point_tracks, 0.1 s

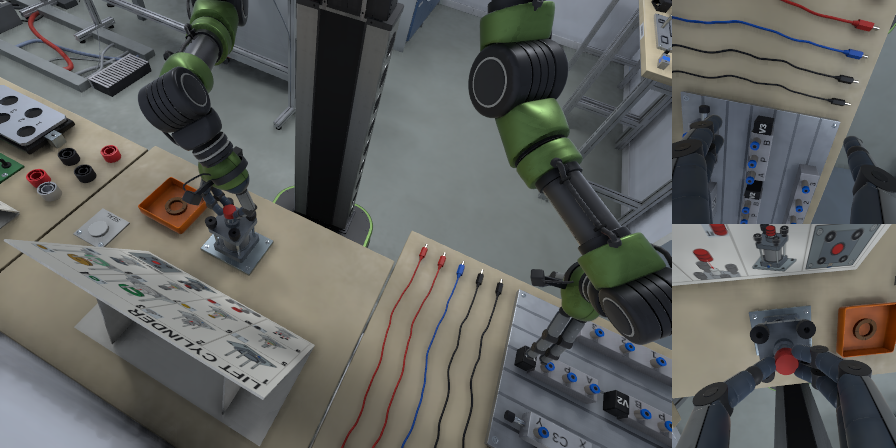R -207 -28 698, -15 54 83, -88 -46 14, 16, tips 0 -16 144, 12 17 146, -12 17 146. L 372 167 645, -11 56 82, 35 -75 55, 126, tips 0 75 145, 12 -74 147, -12 -74 147. Base. Camera 726, 10 -56 -82
0: (222.5, 167.8, 0.599)
1: (237.1, 212.9, 0.696)
2: (221.6, 204.6, 0.701)
3: (0.000, -0.016, 0.144)
4: (0.012, 0.017, 0.146)
5: (-0.012, 0.017, 0.146)
10: (586.3, 288.4, 0.546)
11: (542.0, 281.2, 0.685)
12: (539.3, 353.9, 0.604)
13: (0.000, 0.075, 0.145)
14: (0.012, -0.074, 0.147)
15: (-0.012, -0.074, 0.147)
base: (0.000, 0.000, 0.000)

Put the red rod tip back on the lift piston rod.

0: (223.1, 169.1, 0.601)
1: (234.2, 212.1, 0.699)
2: (225.4, 207.3, 0.702)
3: (0.000, -0.003, 0.139)
4: (0.012, 0.005, 0.142)
5: (-0.012, 0.004, 0.141)
10: (586.2, 288.1, 0.546)
11: (542.0, 281.0, 0.685)
12: (539.2, 353.7, 0.604)
